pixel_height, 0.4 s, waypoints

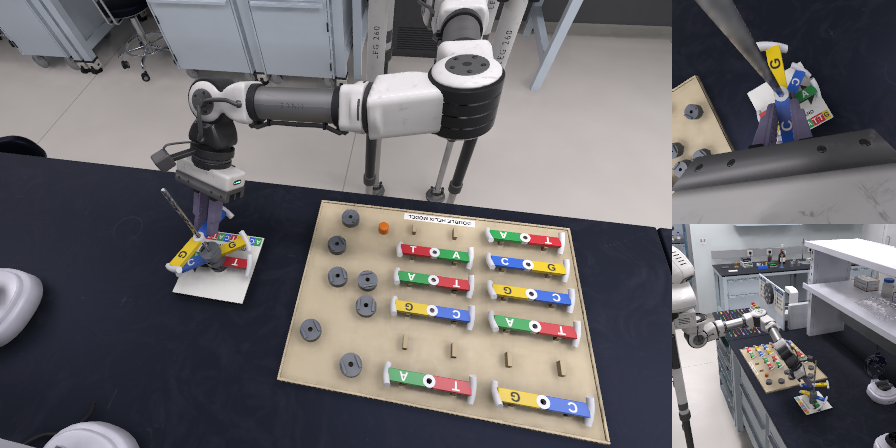R -270 534 345, -29 82 -50, -88 -1 48, 19. Base. Camera 668, -5 84 53, 100 6 0

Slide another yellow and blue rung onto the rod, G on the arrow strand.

R214236089500500500490 B500500500
